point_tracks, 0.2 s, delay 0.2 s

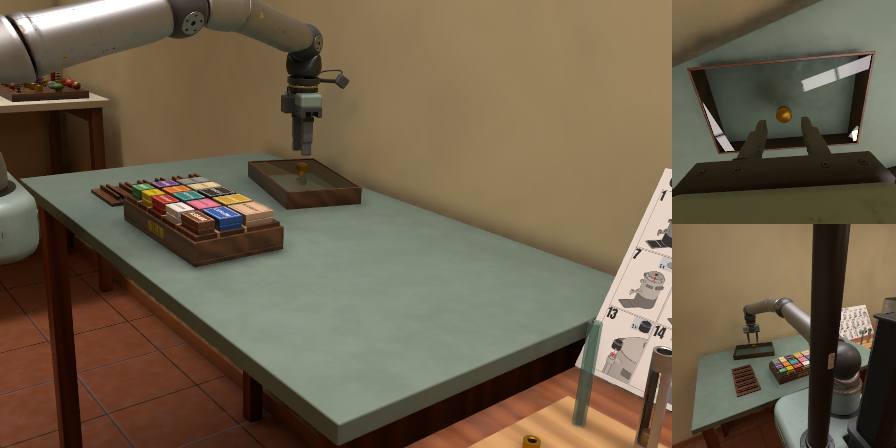R -75 -167 1542, -4 95 30, 39 29 -87, 46. Base. Camera 411, 4 -95 -31
0: (302.2, 91.1, 1.506)
1: (295.5, 143.6, 1.571)
2: (306.0, 149.5, 1.513)
base: (0.000, 0.000, 0.000)

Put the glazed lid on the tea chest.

0: (302.6, 92.2, 1.507)
1: (296.0, 144.5, 1.572)
2: (306.5, 150.6, 1.514)
